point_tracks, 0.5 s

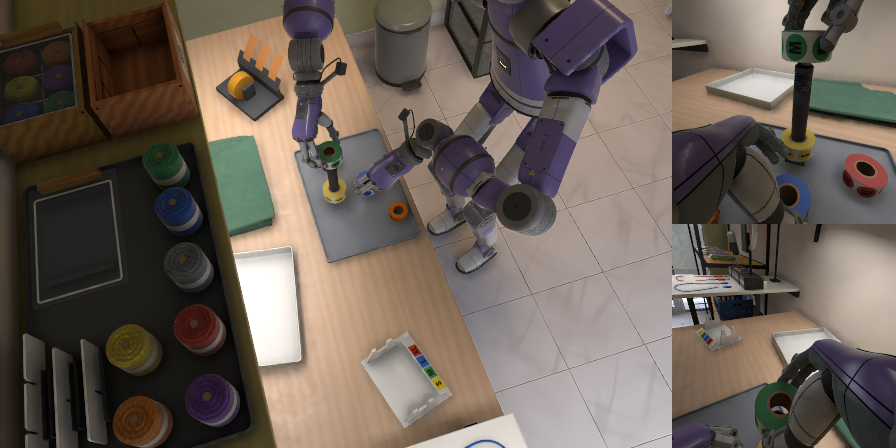R -18 -166 1273, 44 60 67, -50 78 -37, 54, tips 15 11 124, 24 81 125, 6 80 125, -10 43 55. L 81 -125 1412, -36 8 93, 65 -70 31, 70, tips 15 -4 125, 24 -89 126, 7 -89 126, -10 -40 66. Base. Camera 1265, -7 -46 -89
0: (302.0, 113.7, 1.193)
1: (335.0, 139.8, 1.287)
2: (318.9, 163.3, 1.259)
3: (0.015, 0.011, 0.124)
4: (0.024, 0.081, 0.125)
5: (0.006, 0.080, 0.125)
6: (-0.010, 0.043, 0.055)
10: (387.3, 166.0, 1.300)
11: (377.4, 162.6, 1.425)
12: (355.5, 186.1, 1.398)
13: (0.015, -0.004, 0.125)
14: (0.024, -0.089, 0.126)
15: (0.007, -0.089, 0.126)
16: (-0.010, -0.040, 0.066)
base: (0.000, 0.000, 0.000)

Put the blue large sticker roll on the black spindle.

0: (302.6, 118.8, 1.211)
1: (334.1, 147.0, 1.300)
2: (321.4, 165.4, 1.278)
3: (0.016, 0.025, 0.123)
4: (0.023, 0.074, 0.124)
5: (0.007, 0.073, 0.123)
6: (-0.010, 0.042, 0.056)
10: (386.9, 171.6, 1.324)
11: (376.4, 169.3, 1.449)
12: (357.0, 190.1, 1.424)
13: (0.015, -0.008, 0.125)
14: (0.024, -0.085, 0.126)
15: (0.007, -0.084, 0.126)
16: (-0.010, -0.041, 0.066)
